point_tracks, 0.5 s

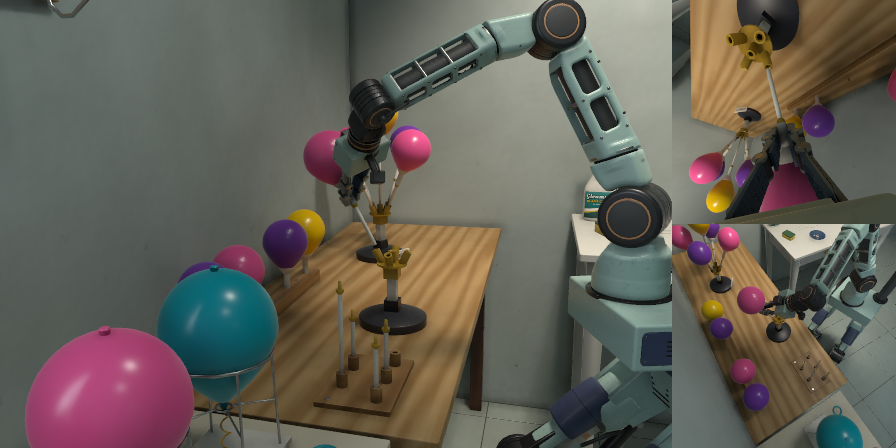R 31 -63 1350, -12 54 83, -81 43 -39, 13. Base. Camera 517, -3 -98 -22
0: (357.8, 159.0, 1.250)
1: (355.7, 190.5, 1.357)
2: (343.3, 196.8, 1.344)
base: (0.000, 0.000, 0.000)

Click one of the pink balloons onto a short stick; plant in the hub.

0: (359.8, 164.8, 1.253)
1: (354.3, 196.4, 1.358)
2: (346.7, 200.3, 1.350)
